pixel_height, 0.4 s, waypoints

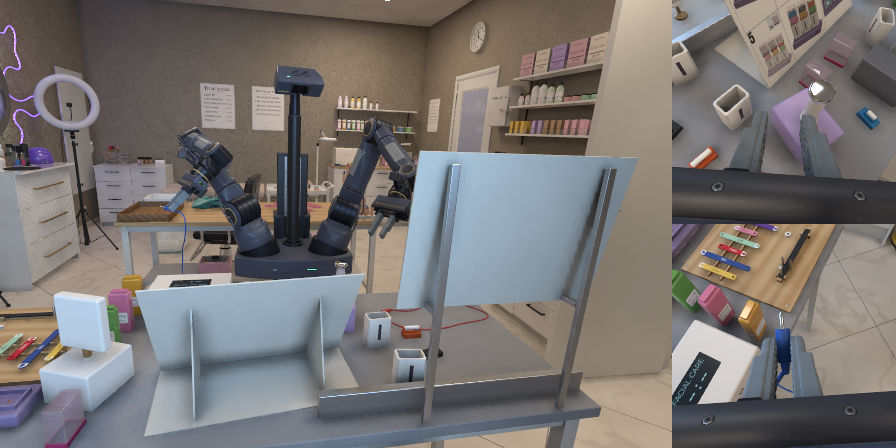R -504 252 1136, -55 70 -46, -64 0 77, 11. L 130 278 1023, -48 64 -59, -78 -1 63, 27. Base. Camera 545, 1 25 97, 100 -4 0

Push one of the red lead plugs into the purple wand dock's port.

R171206293500500500489 L376231267500500500500 B490525563
